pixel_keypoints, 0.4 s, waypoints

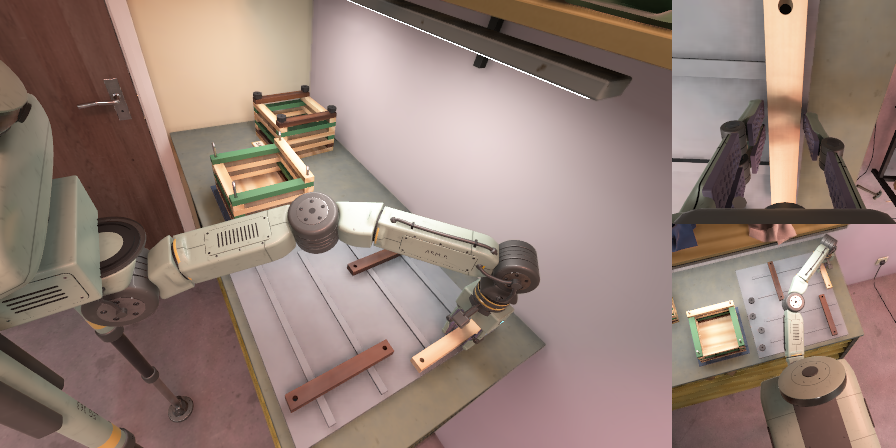R 282 248 700, -10 71 69, 52 63 -58, 38. Base. Camera 674, 10 -72 -69

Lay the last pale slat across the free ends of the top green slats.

R643624511614654502627676518 B500500500
